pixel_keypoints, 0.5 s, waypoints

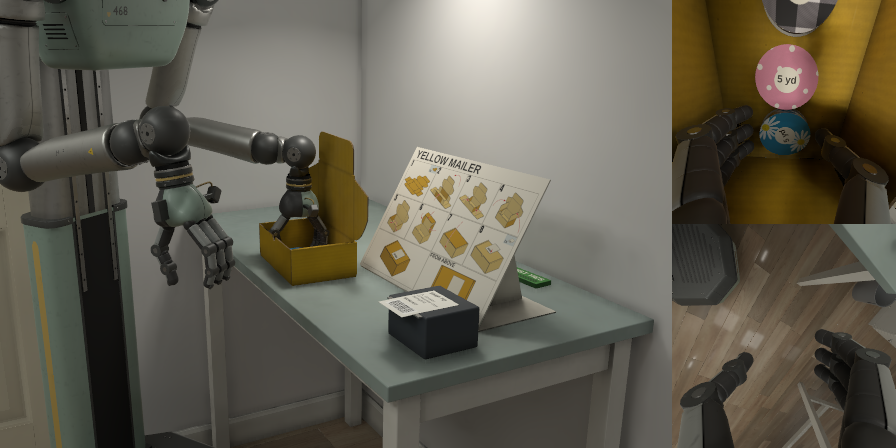R -229 82 1141, 16 97 17, 89 -6 -45, 72, tips 0 -46 145, 23 43 147, 0 44 147, -23 44 147. L -89 60 1679, -2 96 27, -93 8 -36, 72, tips 0 46 145, 23 -43 147, 0 -44 146, -23 -43 146. Base. Camera 526, 0 -96 -27

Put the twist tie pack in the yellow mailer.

R344466500337575499380573501t500500500i500501500r500500500 L462403478445482480480477479t500499500i500501500m500501500r500502500 B500500500
